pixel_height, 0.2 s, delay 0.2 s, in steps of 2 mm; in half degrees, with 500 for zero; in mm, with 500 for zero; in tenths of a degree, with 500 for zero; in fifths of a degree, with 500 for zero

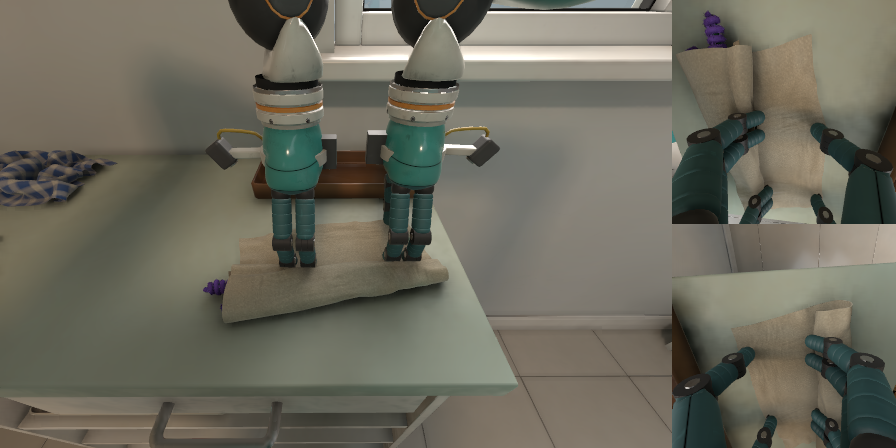R 77 231 236, 0 100 -7, -1 -7 -100, 55, tips 0 -41 145, 12 31 146, -12 31 147. L -42 230 225, 0 100 -8, 1 8 100, 50, tips 0 38 145, 12 -29 147, -12 -29 146. Base. Head 0 42. Camera 1050, 0 67 74, 100 0 0

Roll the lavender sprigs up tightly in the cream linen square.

R394236408500500500490t500507500i500494499m500494499 L302243408499500500490t500493500i500506499m500506499 B500500500
